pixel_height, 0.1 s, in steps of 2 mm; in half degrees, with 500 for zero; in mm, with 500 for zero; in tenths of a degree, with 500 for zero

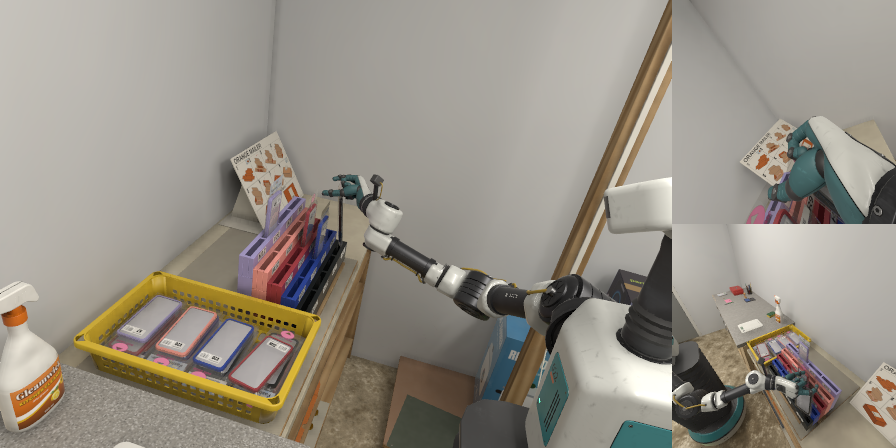R 55 500 1247, -92 16 36, 32 -25 92, 47, tips 9 5 125, 21 42 63, 3 90 126, -10 38 59, -21 38 54. Base. Camera 1650, 6 45 89, 99 -13 0

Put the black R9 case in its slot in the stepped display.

R331182575500500500485t500503500i500501500m501493500r500500500l501500500 B500500500
